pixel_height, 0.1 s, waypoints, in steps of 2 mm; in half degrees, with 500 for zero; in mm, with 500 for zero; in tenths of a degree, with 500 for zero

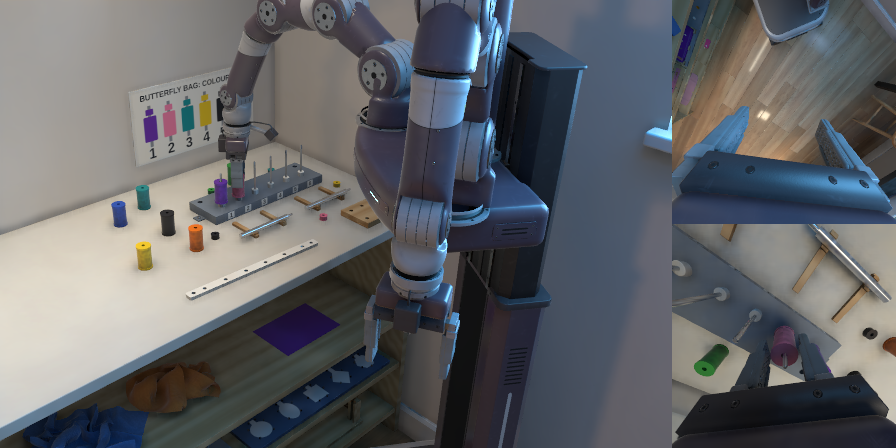R -220 822 1714, -1 100 0, 2 0 -100, 41. L 124 665 824, 0 100 1, 95 0 -31, 94. Base. Camera 1704, 2 48 88, 100 -4 0

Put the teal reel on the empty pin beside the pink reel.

R238174446500500500501 L407358519500500501500 B500500500
